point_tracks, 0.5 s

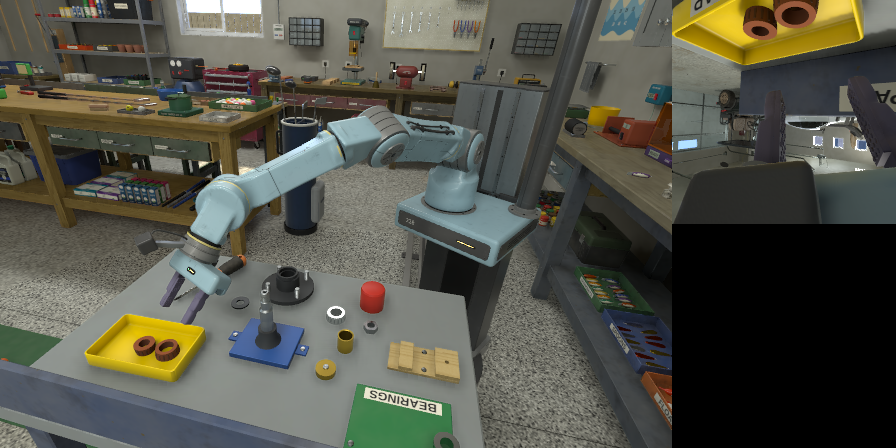R -283 131 603, -49 87 -5, 81 43 -39, 45. Camera 505, 3 -89 -46
0: (204.5, 238.4, 0.609)
1: (157.2, 290.4, 0.616)
2: (181.2, 310.1, 0.591)

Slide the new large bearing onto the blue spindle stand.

0: (248.8, 205.7, 0.588)
1: (207.8, 270.1, 0.584)
2: (250.9, 276.8, 0.616)
